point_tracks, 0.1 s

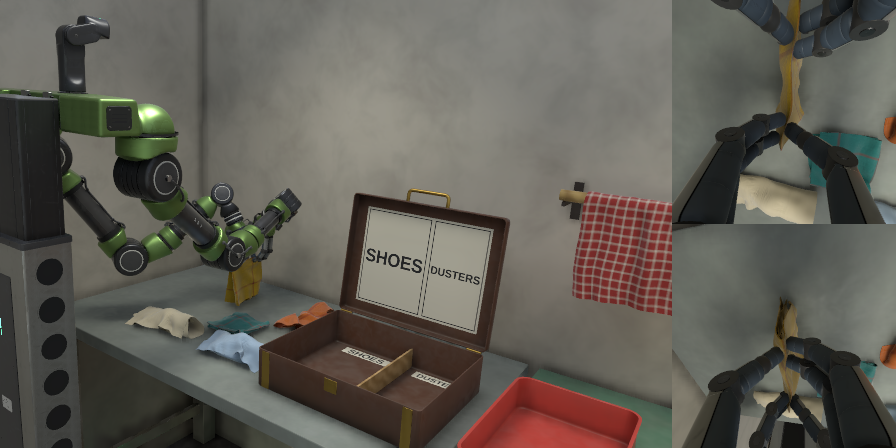R -279 114 2030, -27 94 21, 79 34 -51, 0, tips 0 -9 145, 12 10 146, -12 7 147. L -335 129 1955, -9 89 44, 79 34 -51, 0, tips 0 9 146, 12 -6 147, -12 -11 146. Base. Camera 1532, 5 -97 -23
0: (263.3, 223.4, 2.005)
1: (252.8, 254.8, 2.035)
2: (257.0, 256.9, 2.025)
3: (0.000, -0.009, 0.145)
4: (0.012, 0.010, 0.146)
5: (-0.012, 0.007, 0.147)
10: (235.9, 229.8, 1.902)
11: (237.3, 262.7, 1.950)
12: (233.1, 260.4, 1.960)
13: (0.000, 0.009, 0.146)
14: (0.012, -0.006, 0.147)
15: (-0.012, -0.011, 0.146)
base: (0.000, 0.000, 0.000)

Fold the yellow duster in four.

0: (268.0, 227.5, 1.995)
1: (256.5, 258.3, 2.027)
2: (260.7, 260.6, 2.017)
3: (0.000, 0.004, 0.139)
4: (0.012, 0.001, 0.142)
5: (-0.012, -0.005, 0.142)
10: (240.4, 234.3, 1.892)
11: (240.9, 266.9, 1.941)
12: (236.7, 264.5, 1.952)
13: (0.000, -0.006, 0.139)
14: (0.012, 0.006, 0.142)
15: (-0.012, -0.002, 0.143)
